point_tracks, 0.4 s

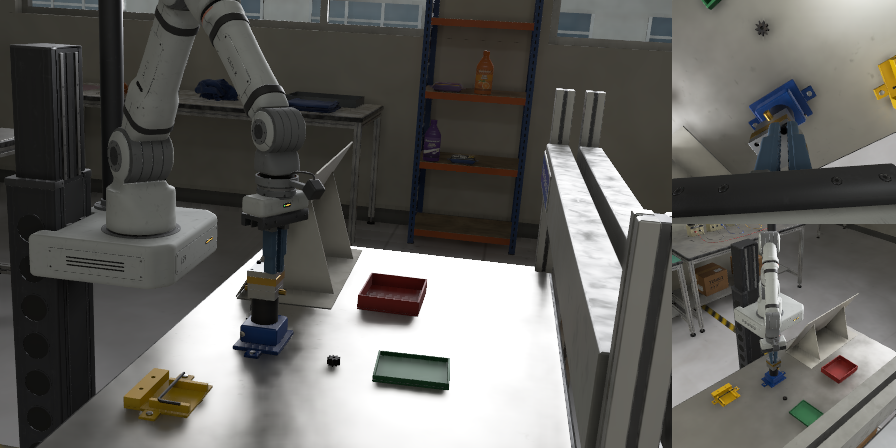R -102 68 1316, -5 97 25, -63 16 -76, 7. Base. Camera 1349, 5 -97 -25
0: (275.4, 193.2, 1.286)
1: (278.6, 262.5, 1.327)
2: (267.3, 265.8, 1.306)
base: (0.000, 0.000, 0.000)

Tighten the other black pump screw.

0: (275.3, 193.3, 1.286)
1: (280.7, 262.0, 1.330)
2: (265.2, 266.5, 1.302)
